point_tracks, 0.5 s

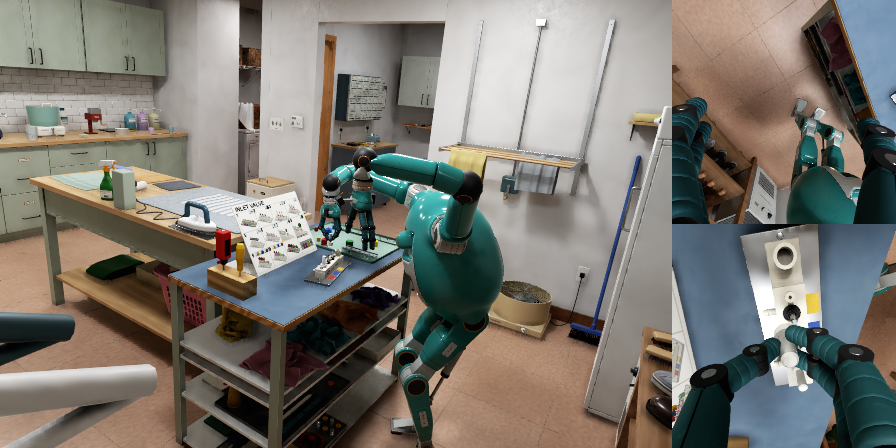R -26 56 1944, -3 96 28, 90 14 -41, 3, tips 0 -11 145, 12 9 147, -12 9 146. L 66 38 1389, -7 95 30, -38 -30 87, 126, tips 0 75 145, 12 -74 147, -12 -74 147. Base. Camera 1597, 7 -95 -29
0: (329.5, 208.7, 1.911)
1: (326.4, 235.7, 1.948)
2: (331.2, 236.6, 1.939)
3: (0.000, -0.011, 0.145)
4: (0.012, 0.009, 0.147)
5: (-0.012, 0.009, 0.146)
10: (360.5, 197.3, 1.353)
11: (347.2, 228.1, 1.453)
12: (367.6, 244.0, 1.325)
13: (0.000, 0.075, 0.145)
14: (0.012, -0.074, 0.147)
15: (-0.012, -0.074, 0.147)
base: (0.000, 0.000, 0.000)

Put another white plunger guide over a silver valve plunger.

0: (328.1, 214.1, 1.866)
1: (325.4, 241.8, 1.903)
2: (330.0, 242.4, 1.896)
3: (0.000, -0.006, 0.144)
4: (0.012, 0.006, 0.146)
5: (-0.012, 0.006, 0.145)
10: (360.6, 197.3, 1.353)
11: (347.2, 228.1, 1.453)
12: (367.7, 243.9, 1.325)
